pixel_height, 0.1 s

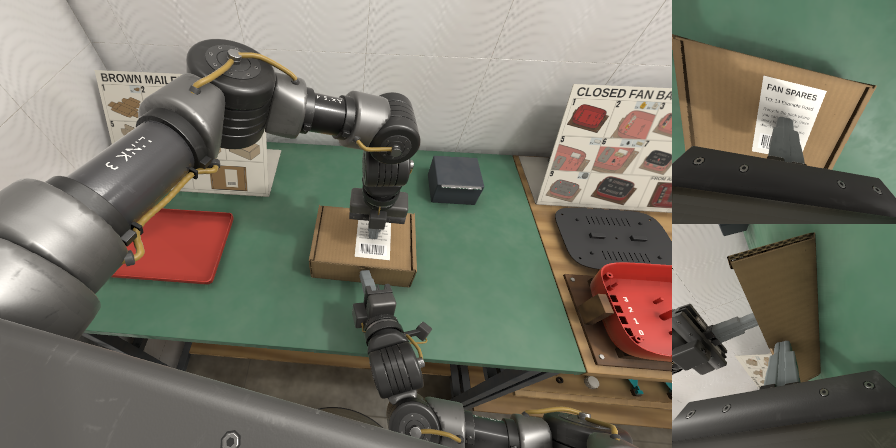R 63 630 317, -16 29 94, -4 95 -30, 0. L 84 603 413, 0 100 2, 99 0 -12, 0. Base. Head 14 54. Camera 694, 0 81 59, 100 0 0

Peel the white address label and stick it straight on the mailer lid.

R365276064500500500501 L372241087498500500500 E500500
